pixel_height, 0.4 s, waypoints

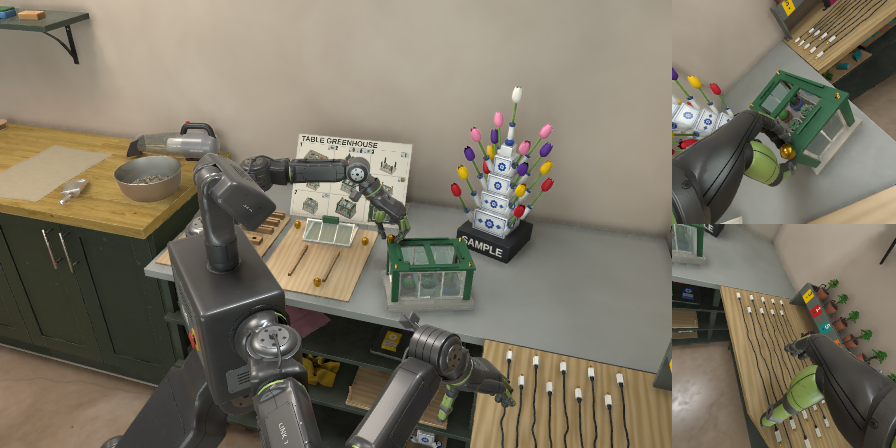R 232 811 682, 0 100 0, 89 0 45, 96, tips 15 -12 123, 21 106 124, 4 106 125, -13 107 122, -28 104 102. L 151 900 1373, 0 100 0, -95 0 30, 24, tips 15 -28 124, 24 -67 125, 6 -67 125, -10 -41 61, -22 -40 55. Base. Camera 1065, -1 53 85, 100 1 0

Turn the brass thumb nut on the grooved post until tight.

R468403254500500500500 L390235166500423500503t500502500i500499500m500499500r500501503l501502503 B500500500
